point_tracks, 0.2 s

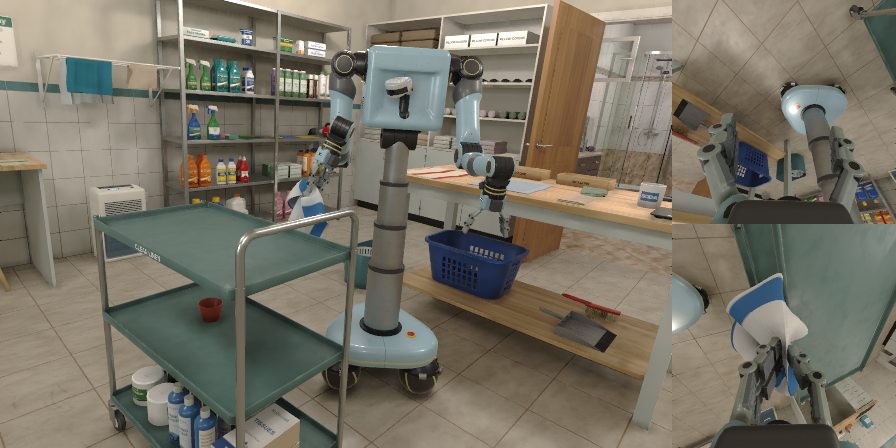R -83 -111 1424, -45 89 11, -65 -24 -72, 3. L 484 31 1401, -6 88 48, -100 -5 -2, 104. Camera 1233, 6 -96 -27
0: (326.2, 157.1, 1.410)
1: (312.6, 190.8, 1.432)
2: (307.7, 188.7, 1.415)
10: (491.4, 199.5, 1.343)
11: (464.1, 231.6, 1.400)
12: (501.7, 233.5, 1.402)

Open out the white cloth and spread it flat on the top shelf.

0: (326.2, 157.1, 1.411)
1: (312.7, 190.8, 1.433)
2: (307.6, 188.6, 1.415)
10: (491.4, 199.4, 1.343)
11: (464.1, 231.5, 1.400)
12: (501.7, 233.5, 1.402)
